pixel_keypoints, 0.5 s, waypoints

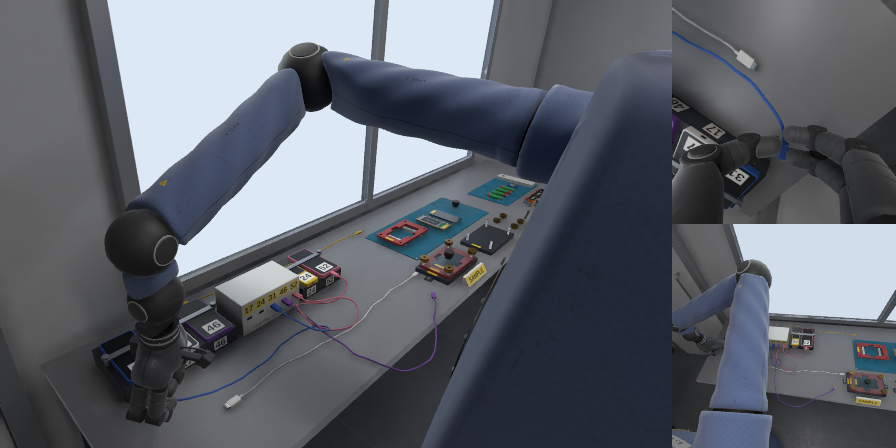R -306 316 769, -18 80 57, -17 55 -82, 2, tips 0 -14 159, 15 8 159, -15 13 161. Base. Camera 707, 4 -90 -44

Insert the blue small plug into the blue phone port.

R317697503330748507323758516t500506497i500497498m500495498 B500500501
